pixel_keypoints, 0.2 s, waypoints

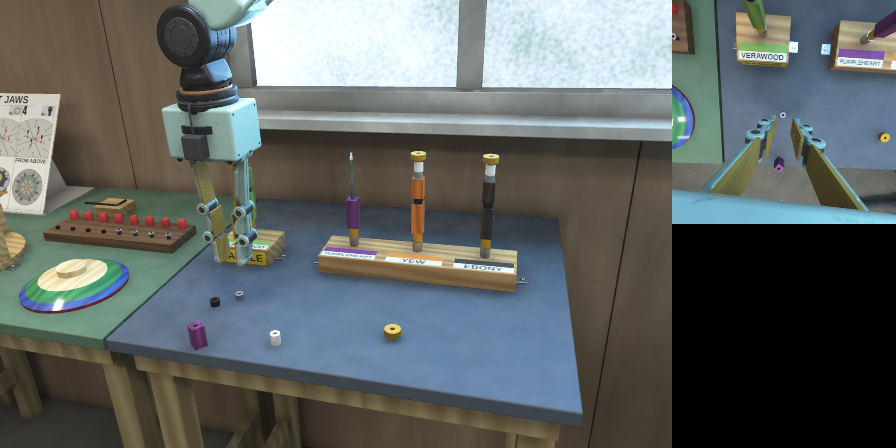R -172 39 949, 7 91 40, 93 9 -36, 30. Base. Camera 515, -5 -91 -41

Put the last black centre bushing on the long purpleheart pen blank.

R368442494366540495391546495 B500500500
